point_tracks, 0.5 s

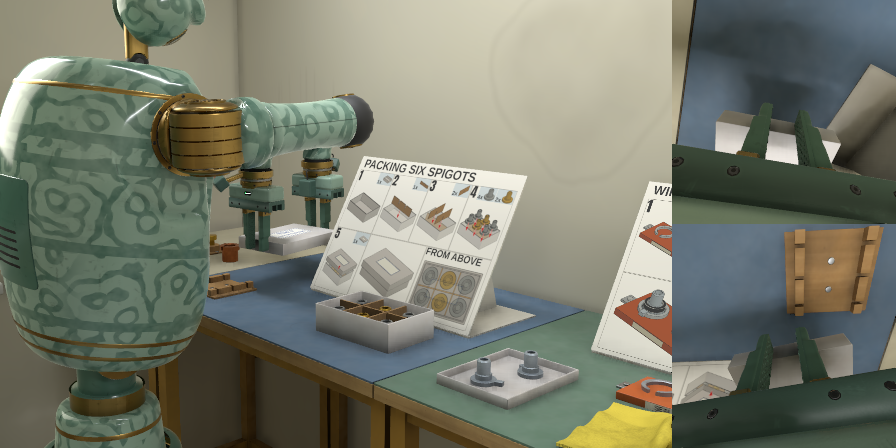R -160 40 1742, 0 98 19, -79 -12 60, 26. L -39 10 1894, 1 98 20, 79 11 -61, 26. Base. Camera 471, 0 -98 -19
0: (255.2, 184.3, 1.719)
1: (264.4, 244.5, 1.728)
2: (247.8, 241.4, 1.756)
10: (316.3, 173.7, 1.870)
11: (325.4, 228.9, 1.880)
12: (309.4, 226.5, 1.908)
base: (0.000, 0.000, 0.000)

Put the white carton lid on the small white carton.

0: (252.9, 189.5, 1.646)
1: (264.8, 251.5, 1.661)
2: (243.5, 249.7, 1.677)
10: (291.6, 176.8, 1.822)
11: (301.9, 233.0, 1.837)
12: (282.5, 231.5, 1.853)
